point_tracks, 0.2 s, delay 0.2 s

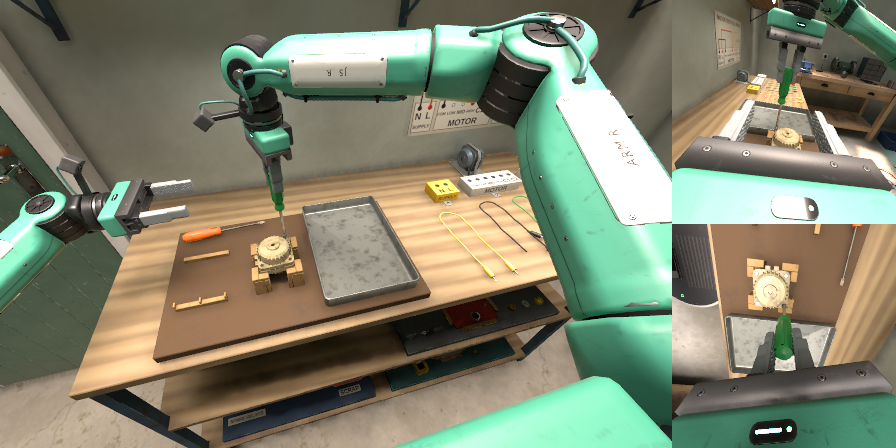R -123 -82 553, 0 73 69, -52 -59 62, 21. L -292 -50 528, 97 -19 18, 26 66 -71, 75. Base. Camera 582, 0 -73 -68
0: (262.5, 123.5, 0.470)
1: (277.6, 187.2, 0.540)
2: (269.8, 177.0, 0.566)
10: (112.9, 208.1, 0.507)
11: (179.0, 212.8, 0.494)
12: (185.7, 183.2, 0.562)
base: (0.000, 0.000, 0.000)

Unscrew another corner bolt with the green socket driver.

0: (264.0, 124.3, 0.471)
1: (279.0, 183.0, 0.553)
2: (269.2, 182.5, 0.554)
10: (113.0, 208.2, 0.507)
11: (179.1, 212.9, 0.495)
12: (185.8, 183.3, 0.562)
